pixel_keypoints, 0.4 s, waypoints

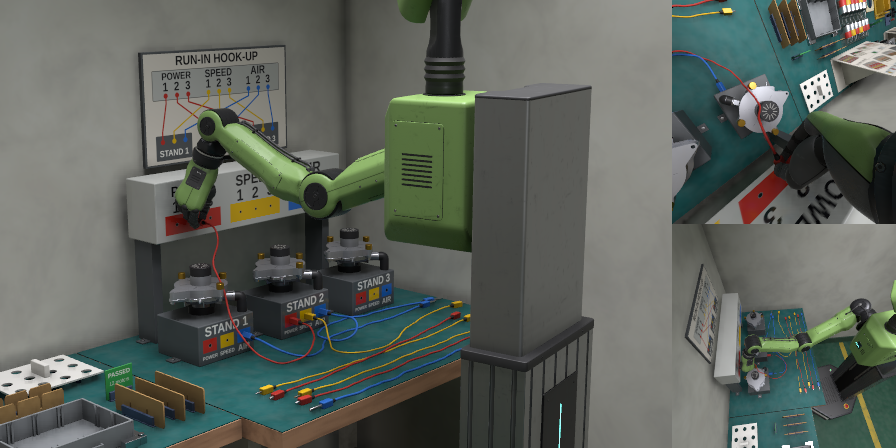R -290 -11 2262, -8 56 82, -48 71 -52, 0, tips 17 40 122, 16 61 125, 7 45 63, -10 43 56. Base. Camera 733, -1 -98 -21

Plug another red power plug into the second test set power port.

R361443500366488500360498500t500499500i500501500m500500500r500500500 B500500500
